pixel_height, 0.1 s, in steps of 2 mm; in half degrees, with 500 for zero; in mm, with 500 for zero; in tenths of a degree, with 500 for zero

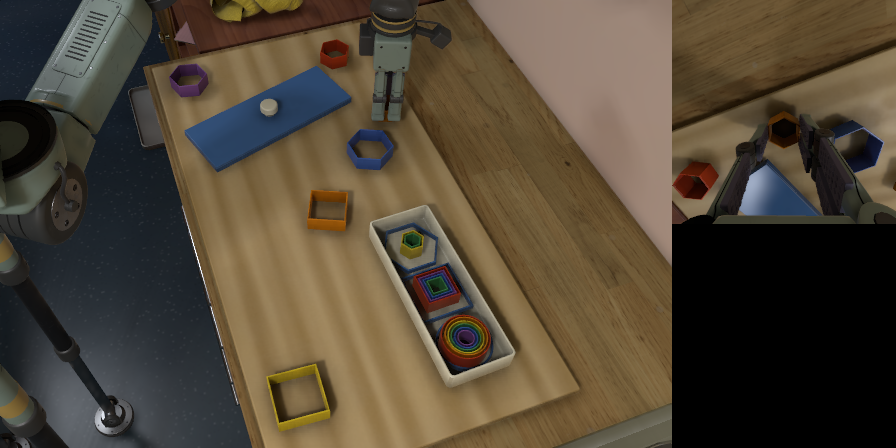R 84 775 830, 0 100 0, -2 0 -100, 37. Base. Camera 1727, 0 80 60, 100 -1 0

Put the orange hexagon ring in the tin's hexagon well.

R385096479500500500496 B500500500
